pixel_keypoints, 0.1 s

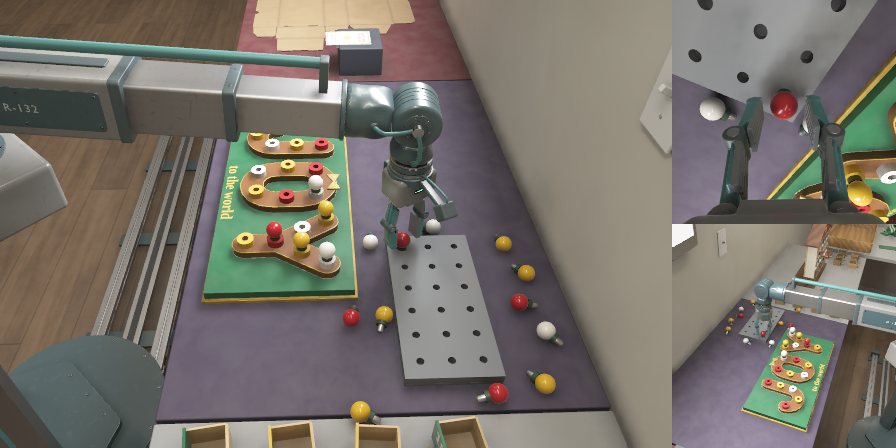R 112 15 922, 1 73 68, -85 36 -38, 39. Base. Camera 1457, 0 -73 -69

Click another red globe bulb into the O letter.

R572434507 B500500500
